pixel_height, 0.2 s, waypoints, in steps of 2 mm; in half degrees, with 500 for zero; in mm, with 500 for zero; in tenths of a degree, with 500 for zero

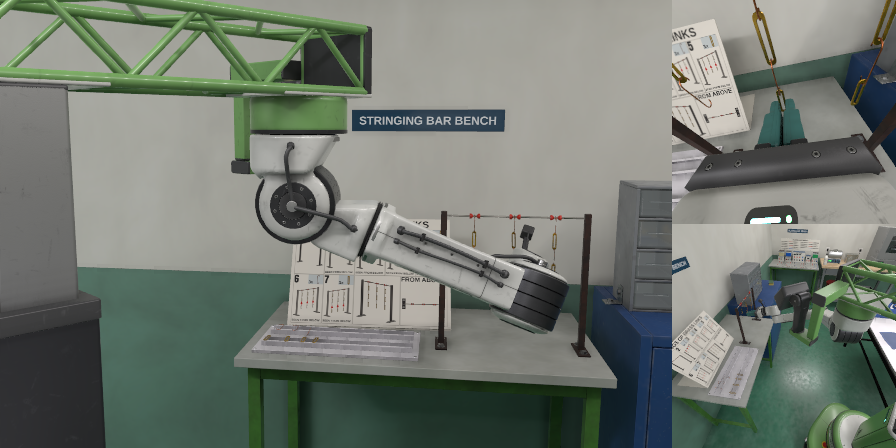R 408 342 1531, 15 26 95, 99 0 -15, 7. Base. Camera 1337, 0 14 99, 100 0 0

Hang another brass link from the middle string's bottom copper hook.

R512274498500500500511 B500500500
